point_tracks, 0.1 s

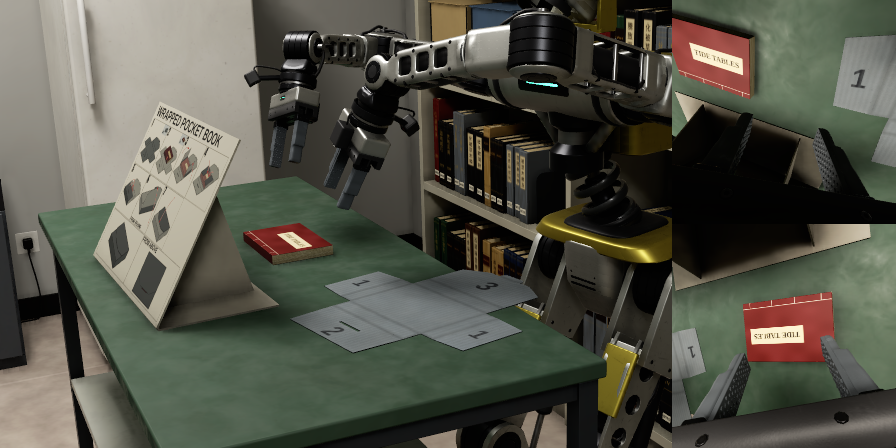R -91 -118 1949, -15 98 -14, -48 6 88, 70. L 4 -53 1746, -37 84 39, 30 50 -81, 60. Base. Camera 572, -5 -96 -28
0: (294.7, 93.3, 1.966)
1: (295.6, 154.7, 1.909)
2: (273.7, 160.1, 1.988)
10: (366.1, 124.5, 1.700)
11: (345.2, 202.1, 1.714)
12: (330.1, 178.3, 1.779)
base: (0.000, 0.000, 0.000)

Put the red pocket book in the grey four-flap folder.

0: (288.1, 106.0, 2.003)
1: (286.7, 164.7, 1.940)
2: (265.7, 171.2, 2.019)
10: (350.7, 130.3, 1.743)
11: (325.7, 204.4, 1.758)
12: (313.6, 179.8, 1.823)
